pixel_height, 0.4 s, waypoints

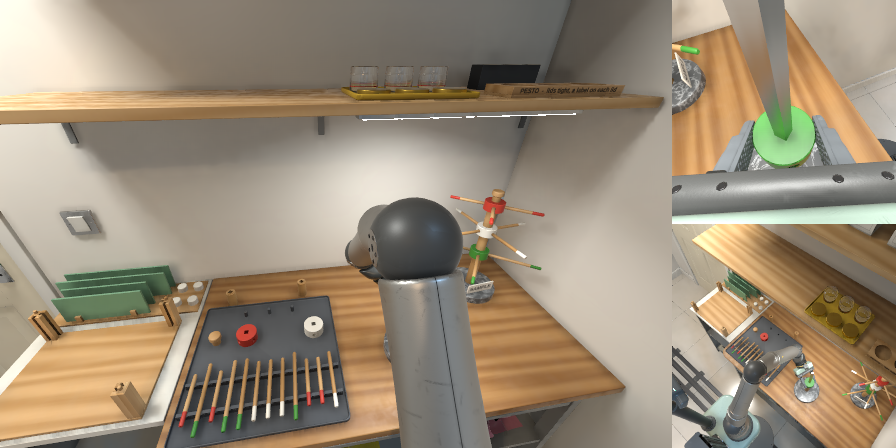R 229 539 507, 76 64 -13, -17 0 -99, 58. Base. Head -9 30. Camera 723, 0 51 86, 100 0 0

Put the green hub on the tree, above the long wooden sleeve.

R422308167499500500490 B500500500
